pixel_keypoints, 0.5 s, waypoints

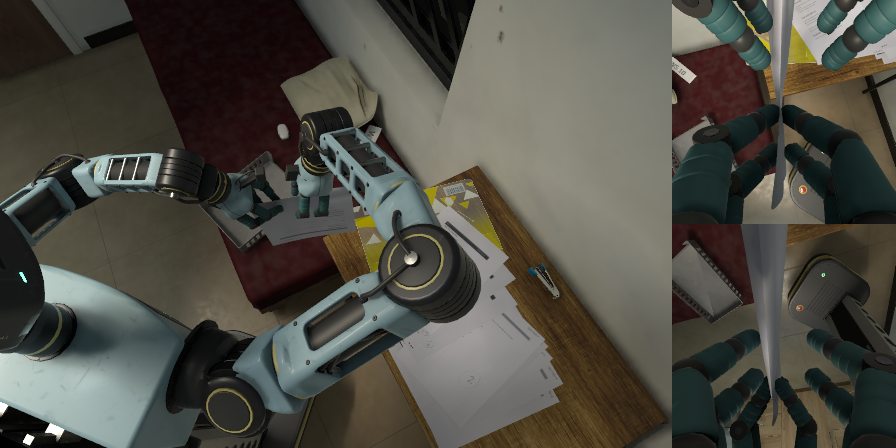R -60 -46 855, -21 45 87, 20 89 -41, 35, tips 19 -25 131, 19 26 131, -19 26 131, -19 -26 131. L -136 -30 875, 55 25 80, 19 89 -41, 0, tips 18 4 132, 19 -10 132, -19 -8 133, -19 8 132. Camera 1814, -4 -41 -91

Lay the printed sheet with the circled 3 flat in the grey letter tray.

R508390449494423460502465457t500495500i500504500m500504500r500496500 L390450502435482502433470502t500483491i500524487m500524487r500477487
